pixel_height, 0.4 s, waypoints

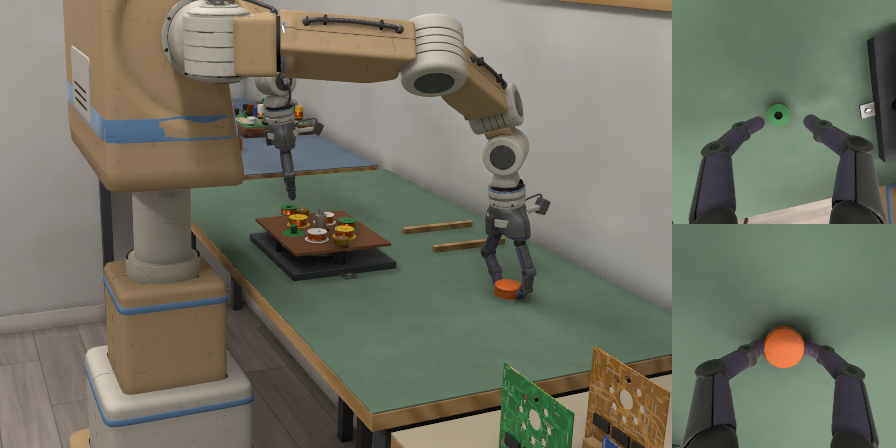R 306 526 1380, 12 99 6, 48 0 -88, 40, tips 0 -28 145, 0 28 146. L -84 487 1818, 14 99 2, 14 -1 -99, 46, tips 0 31 146, 0 -31 147. Base. Camera 543, 1 30 96, 100 -3 0

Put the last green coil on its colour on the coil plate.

R508285017500500500485t500535484i500449470 L288192046500500500499t500500500i500500500 B500500500
